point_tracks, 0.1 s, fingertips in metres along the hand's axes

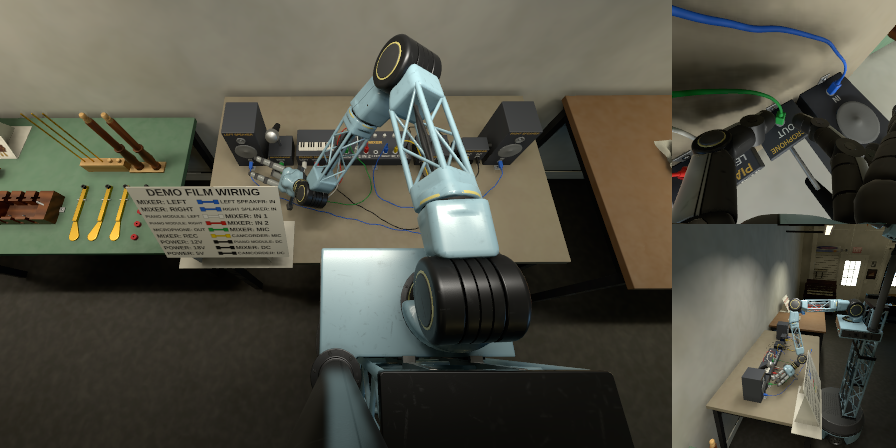R -210 -199 1207, -48 -38 79, -81 -16 -57, 20, tips 0 -23 176, 30 124 157, 0 21 178, -30 119 162. Base. Head 0 69. Camera 1105, 0 -36 -93
0: (293.4, 181.4, 1.112)
1: (286.8, 174.5, 1.219)
2: (277.7, 171.9, 1.196)
3 thumb: (0.000, -0.023, 0.176)
4 index: (0.030, 0.124, 0.157)
5 middle: (0.000, 0.021, 0.178)
6 ring: (-0.030, 0.119, 0.162)
base: (0.000, 0.000, 0.000)
head: (0.000, 1.200)

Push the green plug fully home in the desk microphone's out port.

0: (292.9, 181.0, 1.114)
1: (286.6, 174.2, 1.220)
2: (277.5, 171.7, 1.198)
3 thumb: (0.000, -0.022, 0.176)
4 index: (0.030, 0.125, 0.157)
6 ring: (-0.030, 0.124, 0.157)
head: (0.000, 1.198)
